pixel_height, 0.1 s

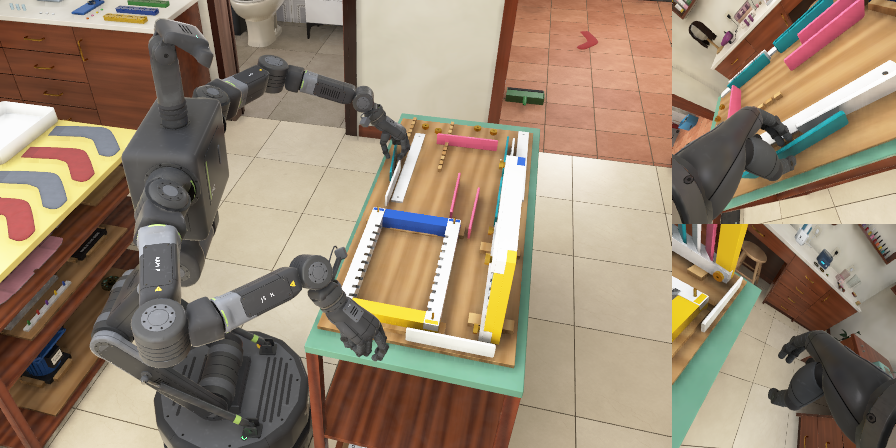R 26 1030 859, 0 100 0, 90 0 -44, 50, tips 15 14 124, 24 79 126, 6 80 126, -10 40 66, -21 39 59. L 163 1122 1756, 0 100 0, -99 1 17, 22, tips 15 -28 124, 24 -65 125, 6 -65 125, -10 -40 66, -21 -39 59. Base. Camera 1171, -2 63 78, 100 3 0

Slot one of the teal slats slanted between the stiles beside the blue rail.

R361347141500500500499t500500500i500500500m500500500r500500500l500500500 L393154049500500500494t500495500i500505500m500504500r500500500l500500500
